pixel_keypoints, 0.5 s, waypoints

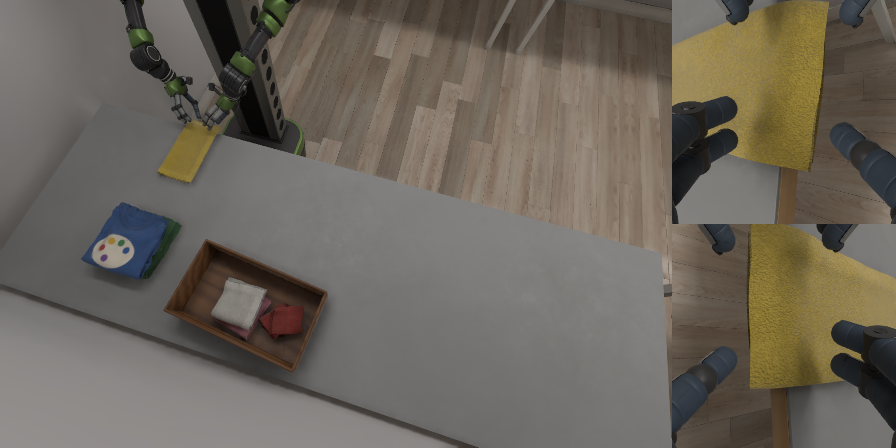R -570 -425 1240, 35 85 38, -21 47 -86, 60, tips 0 -39 145, 12 38 147, -12 38 146. L -482 -398 1232, -67 57 48, 21 -47 86, 59, tips 0 39 145, 12 -38 147, -12 -38 147. Base. Camera 1835, 1 -34 -94

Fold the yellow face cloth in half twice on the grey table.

R350308559363354523351342506t500500500i500501500m500500500 L400326560384363523373351506t500500500i500500500m500500500 B500500500
